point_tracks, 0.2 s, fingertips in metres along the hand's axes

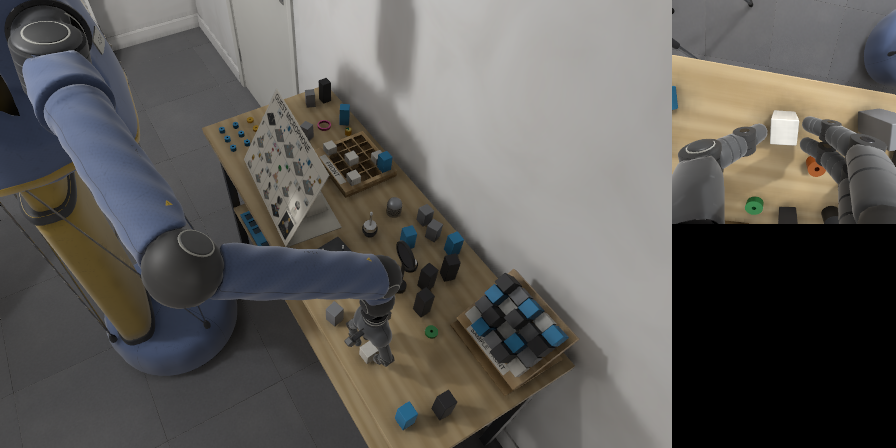R 89 324 1320, -1 60 80, -58 -65 49, 44, tips 0 -34 176, 15 33 178, -15 33 178. Base. Camera 1296, 0 -61 -79
0: (372.1, 326.6, 1.224)
1: (376.7, 356.1, 1.304)
2: (361.7, 337.1, 1.336)
3 thumb: (0.000, -0.034, 0.176)
4 index: (0.015, 0.033, 0.178)
5 middle: (-0.015, 0.033, 0.178)
base: (0.000, 0.000, 0.000)

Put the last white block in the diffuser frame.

0: (371.4, 327.6, 1.228)
1: (375.3, 355.8, 1.310)
2: (362.0, 339.1, 1.338)
3 thumb: (0.000, -0.031, 0.175)
4 index: (0.015, 0.031, 0.177)
5 middle: (-0.015, 0.031, 0.177)
